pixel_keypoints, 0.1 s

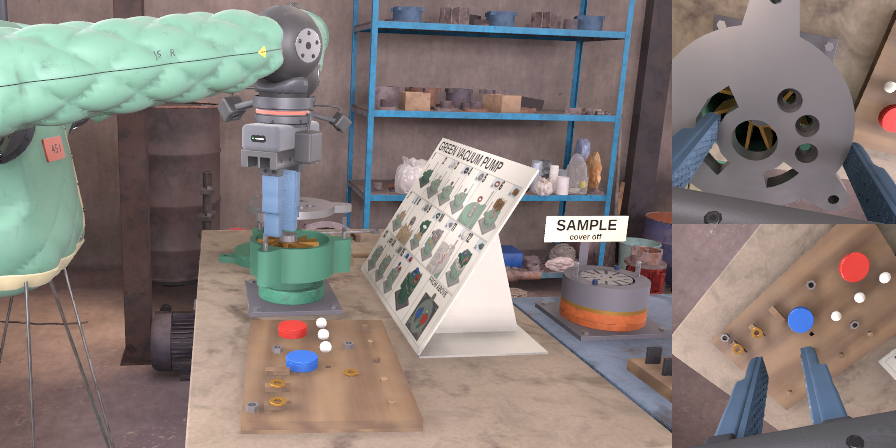R -66 -1 839, -3 97 22, 40 -19 90, 28. L -75 -33 1133, -3 98 21, 12 21 -97, 98. Camera 389, 3 -98 -22

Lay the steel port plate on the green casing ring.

R446349500 L455355498456475506451457494
